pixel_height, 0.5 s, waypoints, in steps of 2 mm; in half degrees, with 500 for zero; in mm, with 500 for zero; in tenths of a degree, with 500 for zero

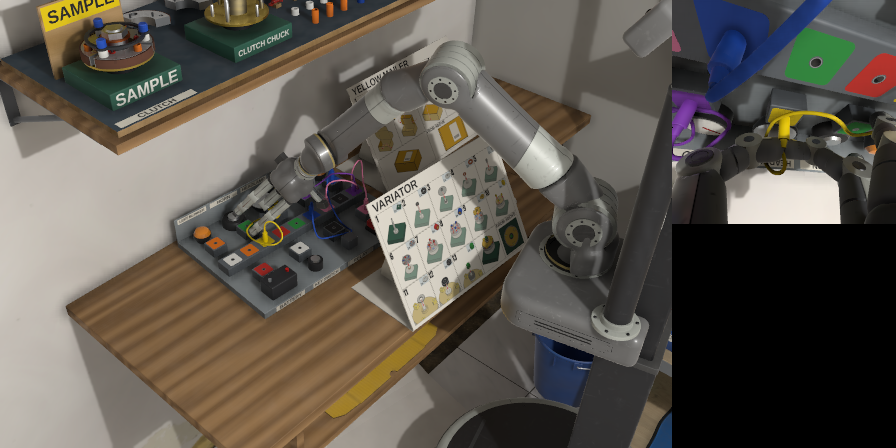R -172 1191 1580, -51 78 35, -57 0 -82, 0, tips 0 -11 153, 30 106 171, 0 6 155, -30 94 176. Base. Camera 2116, -1 63 78, 100 1 0

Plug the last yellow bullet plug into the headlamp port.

R270200462500501499500t500519490i500493503m500469480r500501500
